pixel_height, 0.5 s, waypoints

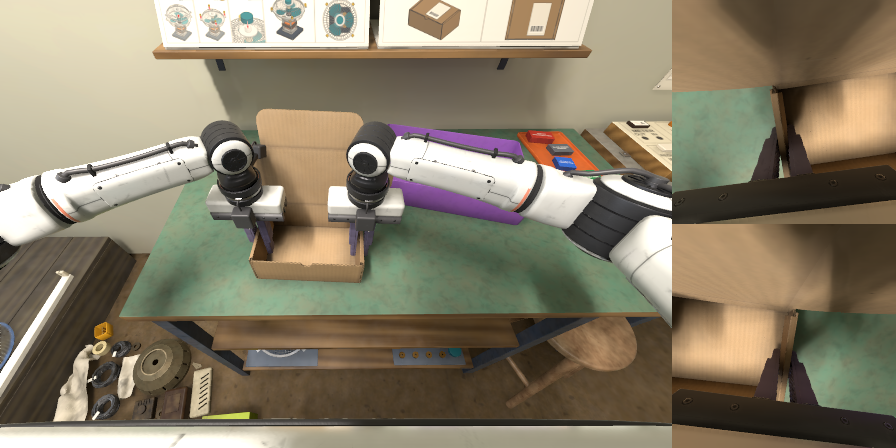R 51 489 317, 0 100 0, 100 0 -4, 14. L -158 491 325, 0 100 0, 100 0 -3, 13. Base. Head 0 52. Camera 515, 0 78 62, 100 0 0

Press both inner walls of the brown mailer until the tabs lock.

R359248025500500500499 L265248013500501500493 B500500500
